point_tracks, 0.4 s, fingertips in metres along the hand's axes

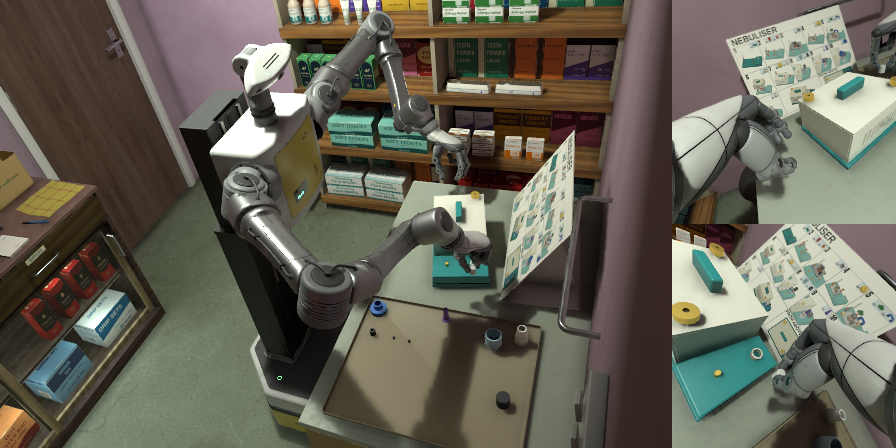R 356 109 1429, 17 74 65, 93 -34 15, 3, tips 16 37 134, 17 64 136, 7 48 68, -11 47 60. L 356 -151 1711, 11 94 33, -87 -6 48, 31, tips 15 -27 134, 26 -74 135, 7 -74 135, -11 -44 71. Base. Camera 1168, -18 -74 -65
0: (471.1, 231.3, 1.351)
1: (467.7, 266.6, 1.427)
2: (475.6, 263.4, 1.431)
3 thumb: (0.016, 0.037, 0.134)
4 index: (0.017, 0.064, 0.136)
5 middle: (0.007, 0.048, 0.068)
6 ring: (-0.011, 0.047, 0.060)
10: (447.5, 136.5, 1.672)
11: (441.4, 174.4, 1.723)
12: (457.3, 174.8, 1.699)
13 thumb: (0.015, -0.027, 0.134)
14 index: (0.026, -0.074, 0.135)
15 middle: (0.007, -0.074, 0.135)
16 ring: (-0.011, -0.044, 0.071)
base: (0.000, 0.000, 0.000)

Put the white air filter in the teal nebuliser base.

0: (472.9, 219.6, 1.397)
1: (470.4, 254.3, 1.473)
2: (476.9, 251.6, 1.476)
3 thumb: (0.017, 0.049, 0.130)
4 index: (0.019, 0.052, 0.131)
6 ring: (-0.011, 0.046, 0.061)
10: (447.6, 136.5, 1.672)
11: (441.4, 174.4, 1.724)
12: (457.3, 174.7, 1.699)
